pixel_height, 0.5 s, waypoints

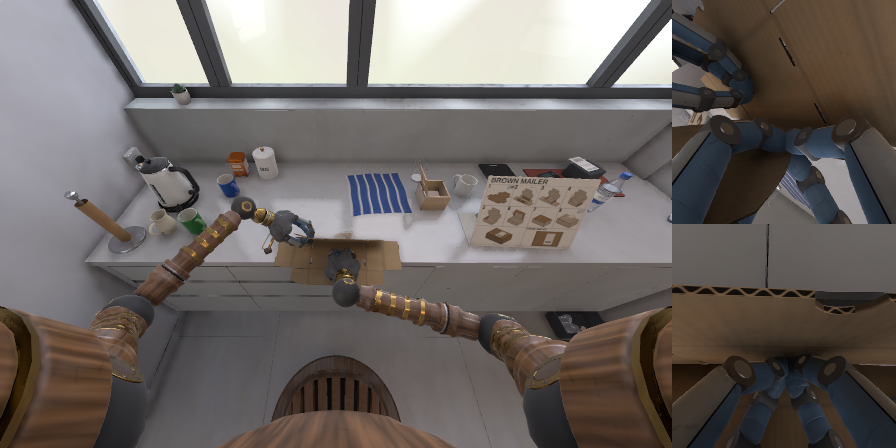R 20 808 472, -3 61 79, -72 -56 40, 0, tips 0 -5 178, 8 5 179, -2 12 181, -11 3 180. L -105 760 529, 76 65 1, -63 74 -24, 2, tips 0 12 172, 11 3 171, -1 -10 170, -11 0 171. Base. Head 0 52. Camera 827, 0 78 62, 100 0 0

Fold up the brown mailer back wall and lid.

R339256011499499500500t500525482i462495470m502458466r540497468 L311237065496498499498t500490493i482497488m501517489r518500487 B500500500
